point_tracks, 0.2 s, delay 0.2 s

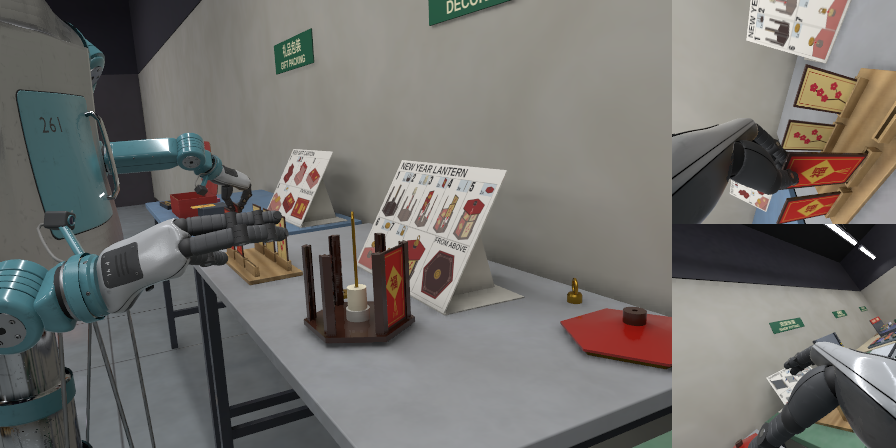R -97 19 560, 76 -5 64, 59 -33 -73, 96, tips 15 -12 123, 21 106 124, 4 106 125. L -265 -45 1439, -11 71 69, -90 22 -38, 1, tips 15 -38 125, 22 -52 126, 4 -55 125. Base. Camera 385, -7 -98 -19
0: (123.8, 250.9, 0.483)
1: (217.1, 257.4, 0.602)
2: (269.7, 223.0, 0.517)
3: (0.015, -0.012, 0.123)
4: (0.021, 0.106, 0.124)
5: (0.004, 0.106, 0.125)
10: (234.9, 171.0, 1.356)
11: (231.7, 207.0, 1.435)
12: (239.4, 205.3, 1.443)
13: (0.015, -0.038, 0.125)
14: (0.022, -0.052, 0.126)
15: (0.004, -0.055, 0.125)
base: (0.000, 0.000, 0.000)

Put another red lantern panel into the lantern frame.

0: (123.9, 250.9, 0.483)
1: (217.1, 257.5, 0.603)
2: (269.8, 223.1, 0.518)
10: (234.8, 169.4, 1.355)
11: (231.7, 205.4, 1.435)
12: (239.0, 203.9, 1.442)
13: (0.015, -0.041, 0.124)
14: (0.021, -0.048, 0.125)
15: (0.004, -0.054, 0.125)
